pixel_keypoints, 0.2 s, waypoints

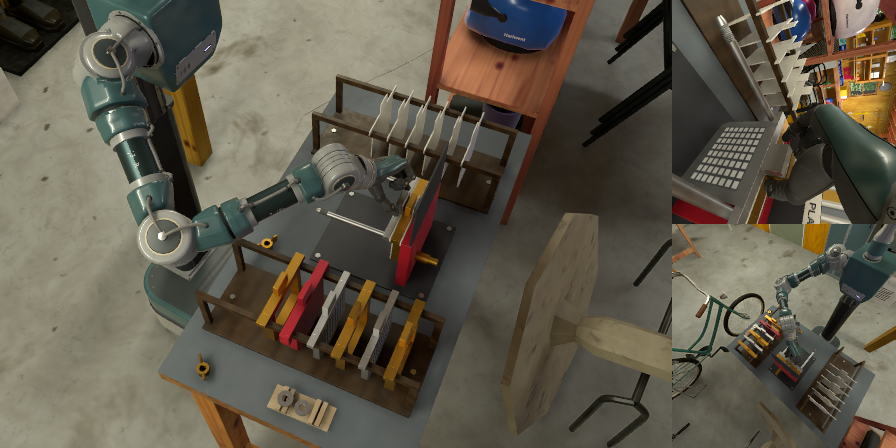R 133 -55 1323, 53 64 56, 40 -77 50, 34, tips 15 13 124, 15 81 125, 7 43 74, -10 40 65, -21 39 59. Base. Camera 2048, 0 -57 -82

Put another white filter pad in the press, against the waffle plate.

R529381488554456490562430488t500499500i500500500m500500500r500501500l500500500 B500500500
